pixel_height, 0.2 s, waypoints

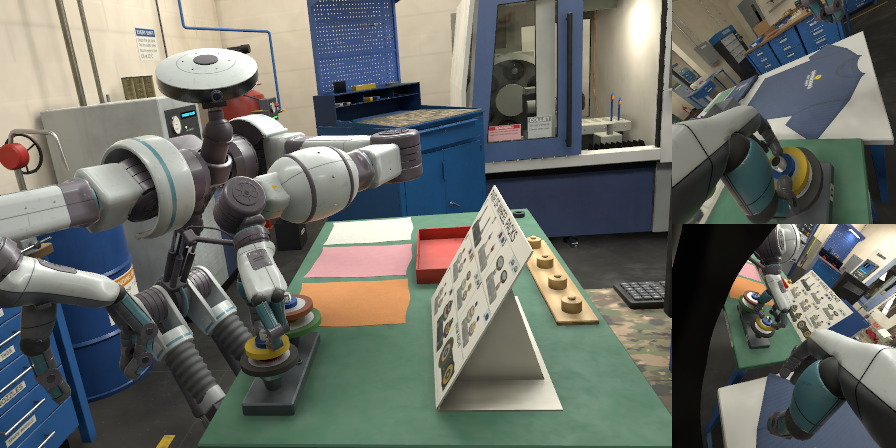R -328 320 581, 0 100 -1, 80 1 60, 58, tips 21 18 154, 30 97 155, 6 97 155. L -163 436 835, 2 100 -4, -45 5 89, 19, tips 24 -31 133, 26 -85 135, 9 -56 78. Base. Camera 546, -3 28 96, 99 11 0

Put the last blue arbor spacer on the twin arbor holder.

R094372226500500500501t500500500i500500500m500500500 L269342109500500500504t500503500i500497500m500500500 B500500500
